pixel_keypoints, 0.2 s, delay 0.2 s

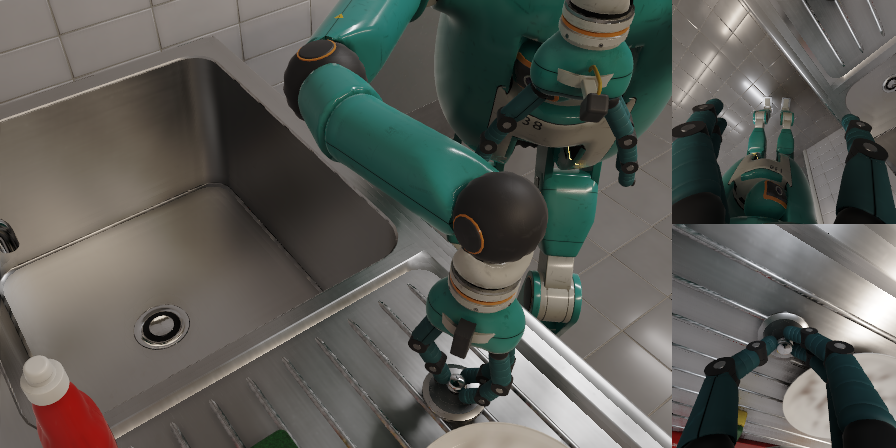R 126 159 697, -1 70 71, 90 32 -30, 10, tips 0 -16 146, 12 7 146, -12 14 147. L 231 -68 716, 0 70 71, -99 -12 12, 126, tips 0 75 145, 12 -74 147, -12 -74 147. Camera 912, 0 -70 -71

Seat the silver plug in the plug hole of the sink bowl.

R638619496611719495629731499t500512495i500493497m500488496 L745254500
